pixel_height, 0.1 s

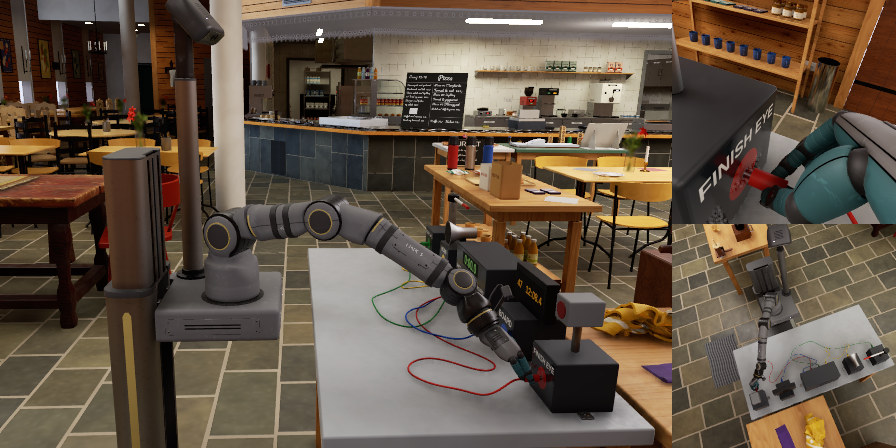R 380 540 1023, 57 82 3, 6 0 -100, 0, tips 12 31 103, 13 50 105, 5 38 53. Base. Camera 588, 0 23 97, 100 -2 0

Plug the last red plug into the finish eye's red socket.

R533375048500500495499t507534478i508464476 B500500500
